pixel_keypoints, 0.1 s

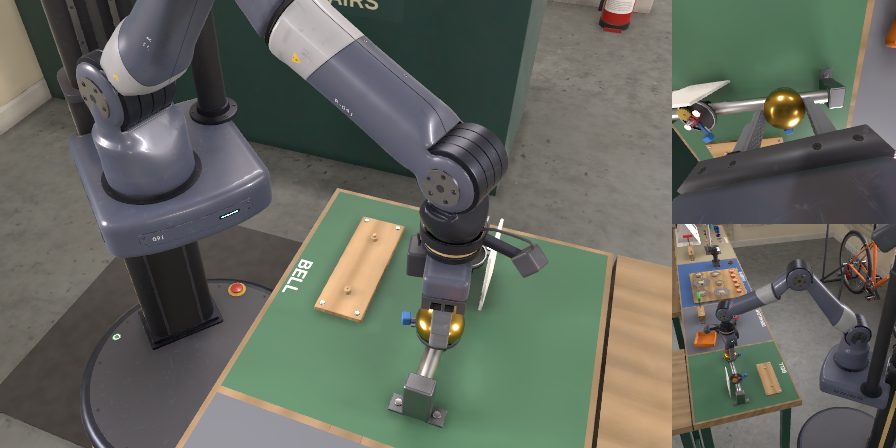R 127 110 753, 3 73 68, -22 67 -71, 58. Base. Camera 1537, -3 -73 -68

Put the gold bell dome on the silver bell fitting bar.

R614530497615604491593668503 B500500500
